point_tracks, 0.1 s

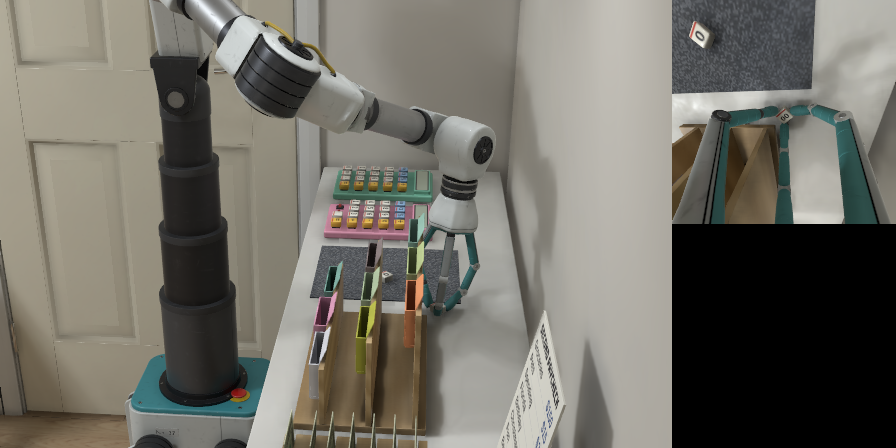R 177 140 1714, -12 93 34, 78 30 -55, 22, tips 0 -17 199, 15 9 199, -16 10 200. Base. Camera 853, 0 -91 -41
0: (448.4, 239.8, 1.673)
1: (427.0, 299.6, 1.726)
2: (447.4, 308.2, 1.702)
3: (0.000, -0.017, 0.199)
4: (0.015, 0.009, 0.199)
5: (-0.016, 0.010, 0.200)
base: (0.000, 0.000, 0.000)

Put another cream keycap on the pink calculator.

0: (442.3, 223.3, 1.687)
1: (424.8, 285.0, 1.734)
2: (438.8, 289.9, 1.721)
3: (0.000, -0.014, 0.199)
4: (0.014, 0.007, 0.199)
5: (-0.013, 0.007, 0.199)
